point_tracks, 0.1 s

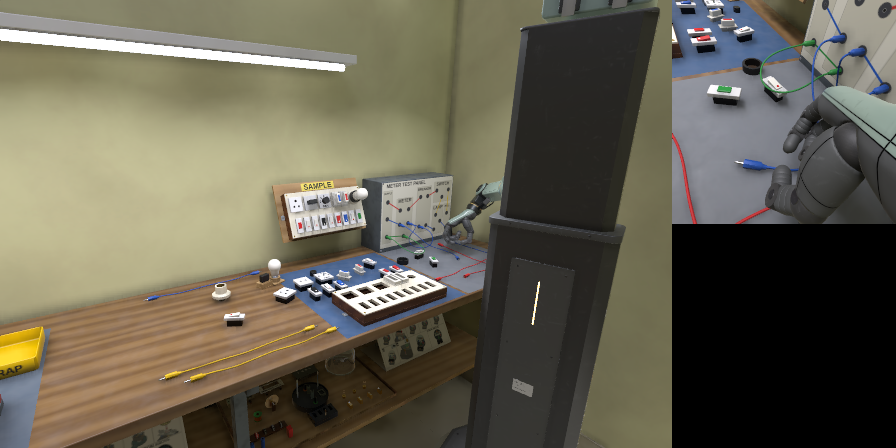R 522 93 1573, -3 99 -15, -96 2 27, 9, tips 22 36 128, 23 76 131, 8 53 89, -13 48 80. Base. Camera 551, 0 -96 -26
0: (456.3, 217.0, 1.591)
1: (460.5, 244.7, 1.569)
2: (453.4, 244.7, 1.577)
3: (0.022, 0.036, 0.128)
4: (0.023, 0.076, 0.131)
5: (0.008, 0.053, 0.089)
6: (-0.013, 0.048, 0.080)
base: (0.000, 0.000, 0.000)

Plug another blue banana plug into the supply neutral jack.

0: (456.4, 217.2, 1.590)
1: (460.4, 244.9, 1.568)
2: (453.3, 244.8, 1.576)
4: (0.023, 0.076, 0.130)
6: (-0.014, 0.049, 0.079)
